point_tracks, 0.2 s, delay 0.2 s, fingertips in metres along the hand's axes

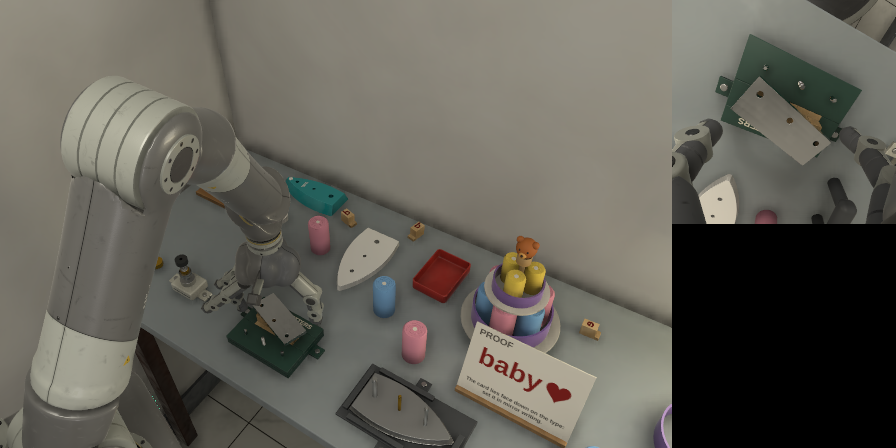R -112 157 1152, 4 71 70, -97 -13 18, 121, tips 0 -76 177, 30 123 158, 0 69 179, -30 121 160. Base. Camera 996, -5 -71 -70
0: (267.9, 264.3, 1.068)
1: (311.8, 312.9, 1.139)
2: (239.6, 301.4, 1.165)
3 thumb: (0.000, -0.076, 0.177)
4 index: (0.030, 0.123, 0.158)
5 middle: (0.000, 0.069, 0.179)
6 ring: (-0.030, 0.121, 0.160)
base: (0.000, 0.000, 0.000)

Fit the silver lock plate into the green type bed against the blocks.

0: (268.0, 265.1, 1.068)
1: (303.1, 328.3, 1.116)
2: (249.3, 288.0, 1.188)
3 thumb: (0.000, -0.076, 0.175)
4 index: (0.030, 0.126, 0.155)
5 middle: (0.000, 0.073, 0.178)
6 ring: (-0.030, 0.124, 0.158)
